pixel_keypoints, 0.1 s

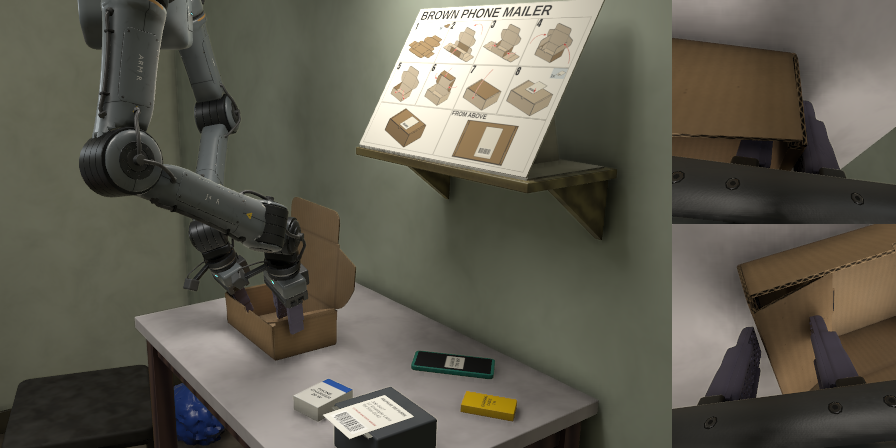R -94 192 1395, 6 83 56, -52 -45 72, 45. L -212 187 1578, 29 81 52, -53 -32 79, 21. Base. Camera 616, 0 -97 -25

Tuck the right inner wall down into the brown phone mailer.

R440571511458653505446637500 L388560500403616498410625501 B500500500
